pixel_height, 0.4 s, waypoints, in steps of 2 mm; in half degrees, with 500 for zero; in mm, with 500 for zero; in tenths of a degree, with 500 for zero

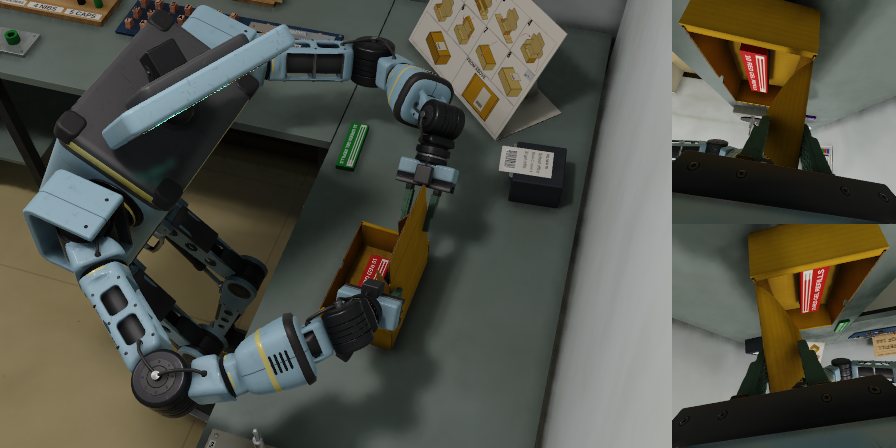R 36 1265 800, 32 62 72, -93 5 37, 37. L 100 1266 957, -27 62 -74, 92 -5 -38, 37. Base. Camera 2229, -4 80 60, 100 4 0

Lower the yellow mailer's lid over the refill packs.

R364290470478501446499 L394223469478499445498 B500500500
